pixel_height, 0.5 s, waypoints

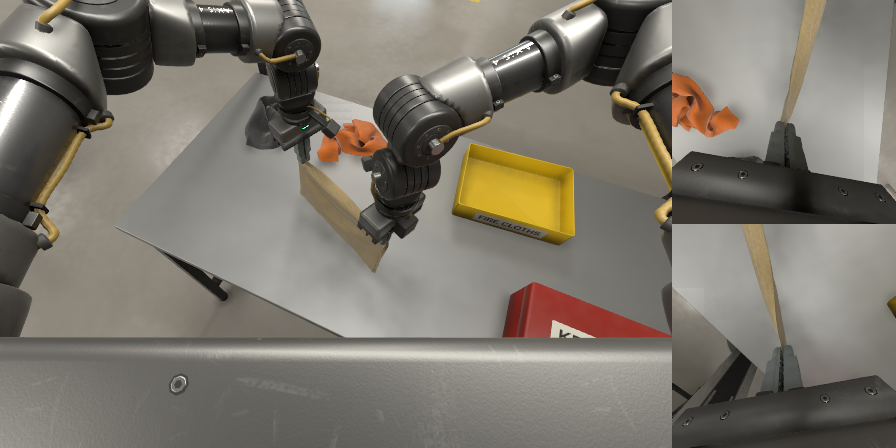R 93 539 270, -1 100 1, 78 0 63, 2. L -75 539 476, 0 100 0, -77 0 -63, 2. Base. Head 0 61. Camera 742, 0 87 48, 100 0 0

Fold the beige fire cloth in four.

R382236203500500500498 L302155203500501500498 B500500340
